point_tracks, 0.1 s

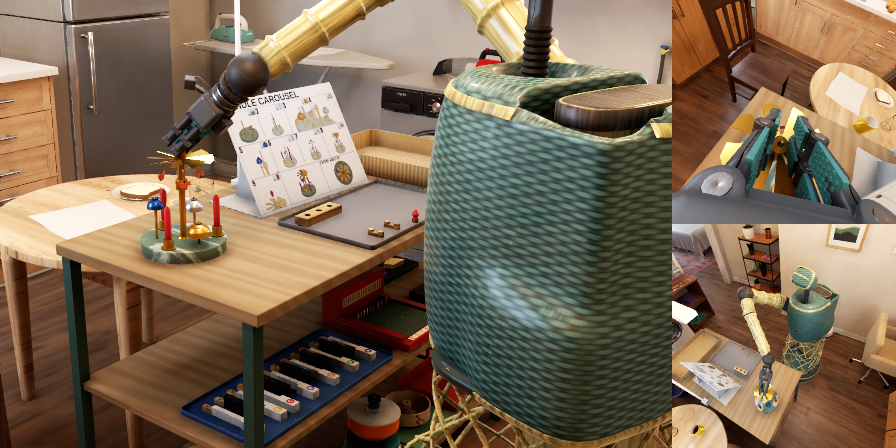R -335 -175 1878, -69 53 49, 40 -29 87, 20. Base. Camera 708, 2 -94 -33
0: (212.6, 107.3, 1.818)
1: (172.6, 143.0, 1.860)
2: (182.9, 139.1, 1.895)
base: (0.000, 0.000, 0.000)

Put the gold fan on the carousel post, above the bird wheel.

0: (212.6, 107.4, 1.819)
1: (170.6, 143.9, 1.854)
2: (184.9, 138.5, 1.902)
